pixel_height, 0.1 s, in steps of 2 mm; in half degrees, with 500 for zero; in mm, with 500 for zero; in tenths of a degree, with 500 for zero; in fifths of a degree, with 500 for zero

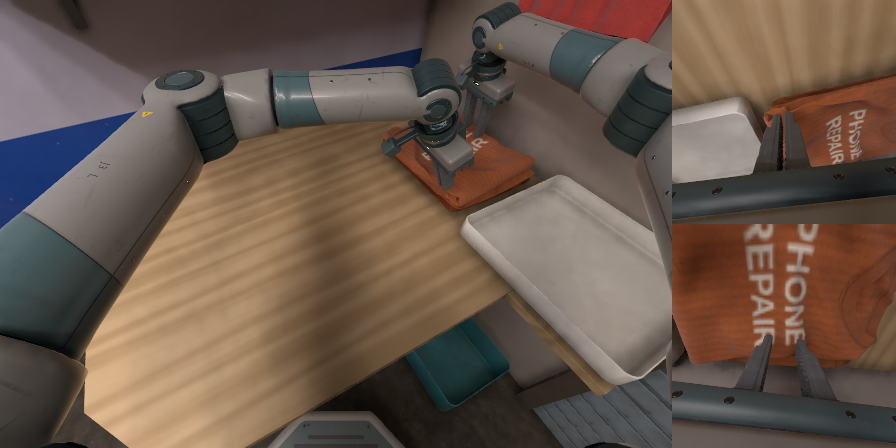R 371 448 709, 22 96 19, -46 -6 88, 34. L 242 442 487, 39 89 23, -42 -5 91, 5. Base. Head 0 50. Camera 1349, 0 77 64, 100 0 0

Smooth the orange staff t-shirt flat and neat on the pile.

R474132445496497502500 L445181454500500500503 B500500500
